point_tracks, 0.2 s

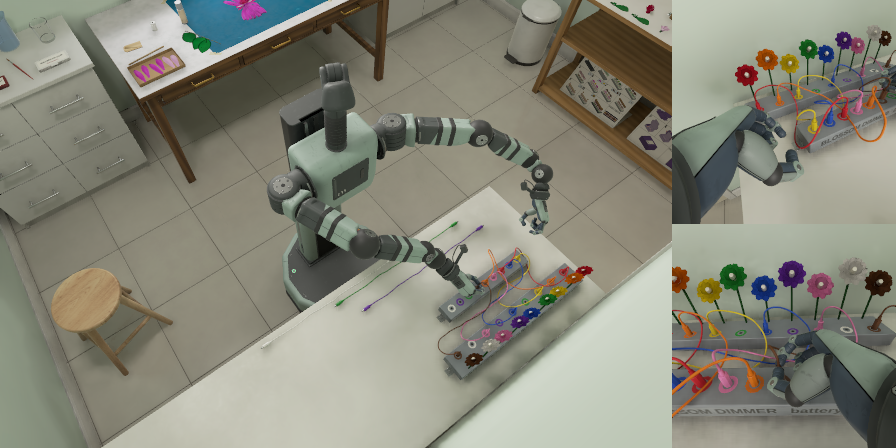R 491 212 1607, 76 14 64, 25 84 -47, 0, tips 16 30 91, 19 44 92, 6 38 53, -8 36 48. L 676 20 1674, -51 71 49, -57 -70 42, 13, tips 14 -22 90, 15 -57 92, 5 -37 62, -9 -33 56. Base. Camera 1570, -3 -50 -86
0: (458.0, 283.4, 1.530)
1: (477.7, 282.6, 1.611)
2: (480.0, 287.9, 1.602)
3: (0.016, 0.030, 0.091)
4: (0.019, 0.044, 0.092)
5: (0.006, 0.038, 0.053)
6: (-0.008, 0.036, 0.048)
10: (549.8, 204.0, 1.616)
11: (521.7, 225.4, 1.681)
12: (528.4, 231.8, 1.667)
13: (0.014, -0.022, 0.090)
14: (0.015, -0.057, 0.092)
15: (0.005, -0.037, 0.062)
16: (-0.009, -0.033, 0.056)
base: (0.000, 0.000, 0.000)

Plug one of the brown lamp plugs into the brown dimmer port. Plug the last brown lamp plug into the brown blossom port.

0: (458.0, 283.7, 1.533)
1: (477.6, 283.0, 1.615)
2: (479.9, 288.3, 1.605)
3: (0.016, 0.037, 0.088)
4: (0.017, 0.038, 0.088)
5: (0.006, 0.038, 0.054)
6: (-0.008, 0.036, 0.047)
10: (549.9, 204.2, 1.615)
11: (521.8, 225.5, 1.681)
12: (528.6, 232.0, 1.667)
